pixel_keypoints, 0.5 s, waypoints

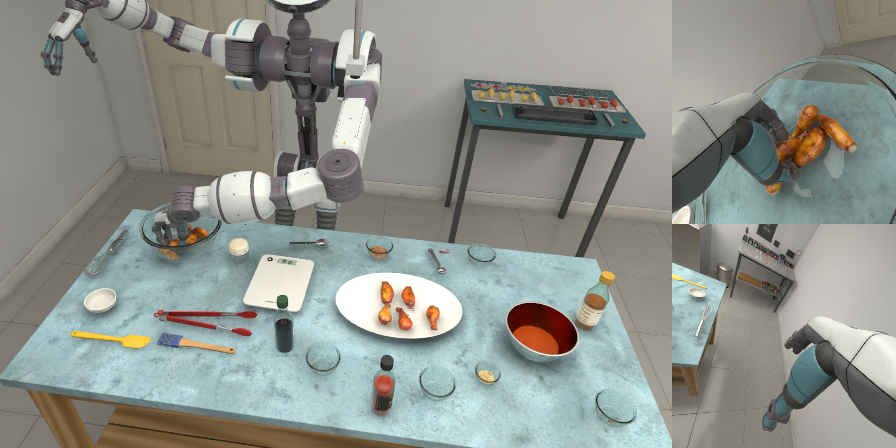R -877 -537 1665, -3 80 60, -54 49 -68, 119, tips 21 -14 152, 30 130 154, 6 130 155. L -518 64 1589, -8 80 59, 79 42 -45, 48, tips 20 -23 153, 30 -91 154, 6 -91 154. Base. Camera 1060, 3 -79 -61

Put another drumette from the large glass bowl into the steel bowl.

R229205500t500500500i500500500m500500500 L334484501344533505335525498t501493500i500508500m500510500 B500500500
